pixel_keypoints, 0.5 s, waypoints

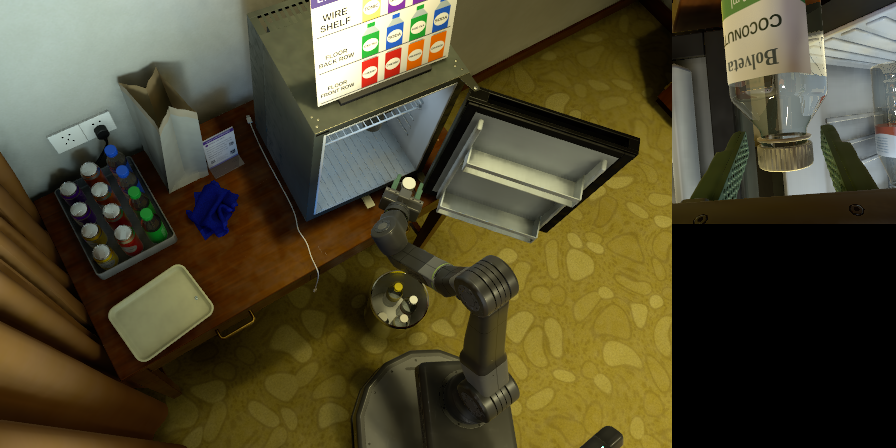R 210 -116 1635, 33 -66 68, -92 -39 7, 57. Base. Camera 2343, 9 -38 -92

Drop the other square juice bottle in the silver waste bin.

R568450479584448500560431501 B500500500
